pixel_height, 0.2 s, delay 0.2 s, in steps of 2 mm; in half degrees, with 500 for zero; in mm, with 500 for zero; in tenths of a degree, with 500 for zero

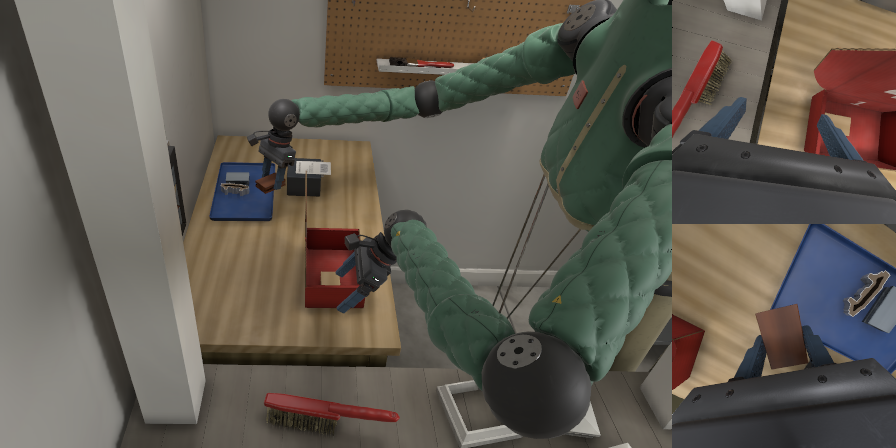R -143 871 1302, -17 97 -15, -68 -1 73, 50. L 63 831 823, -57 82 -1, -2 0 100, 100. Base. Camera 1771, 4 62 79, 100 -6 0

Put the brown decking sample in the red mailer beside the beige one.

R303185450499545499494 L342288470500500500500 B500500500
